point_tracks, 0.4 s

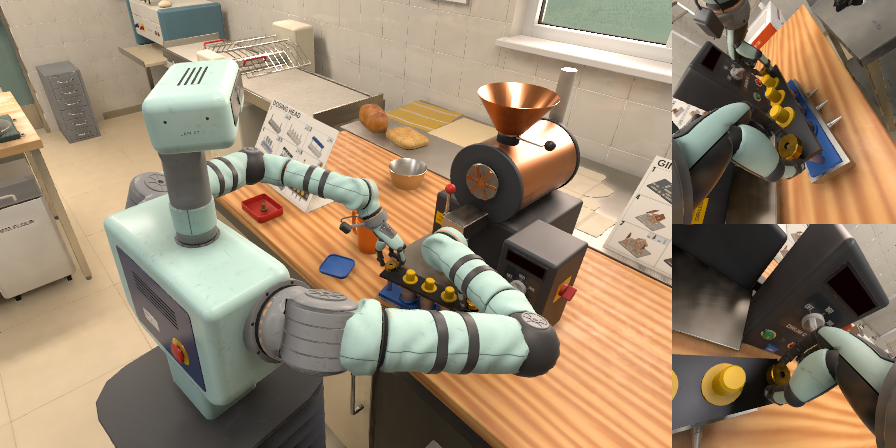R 314 178 1043, 1 82 57, 98 -11 14, 18, tips 11 18 104, 13 60 105, 6 37 53. L 137 104 1154, 1 82 57, -88 -27 40, 17, tips 13 -20 104, 13 -62 105, 5 -36 54. Base. Camera 870, -1 -82 -57
0: (481.0, 260.0, 0.975)
1: (464.0, 301.9, 1.040)
2: (479.7, 299.7, 1.046)
3: (0.011, 0.018, 0.104)
4: (0.013, 0.060, 0.105)
5: (0.006, 0.037, 0.053)
10: (392.2, 225.5, 1.086)
11: (382.4, 262.0, 1.162)
12: (396.0, 266.4, 1.147)
13: (0.013, -0.020, 0.104)
14: (0.013, -0.062, 0.105)
15: (0.005, -0.036, 0.054)
base: (0.000, 0.000, 0.000)

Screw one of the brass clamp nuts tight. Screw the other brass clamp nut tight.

0: (481.1, 260.4, 0.972)
1: (469.2, 306.8, 1.026)
2: (475.1, 295.8, 1.055)
3: (0.011, 0.016, 0.104)
4: (0.012, 0.062, 0.105)
5: (0.006, 0.037, 0.058)
10: (392.2, 225.6, 1.083)
11: (382.3, 266.1, 1.147)
12: (396.1, 262.9, 1.156)
13: (0.013, -0.018, 0.104)
15: (0.005, -0.037, 0.055)
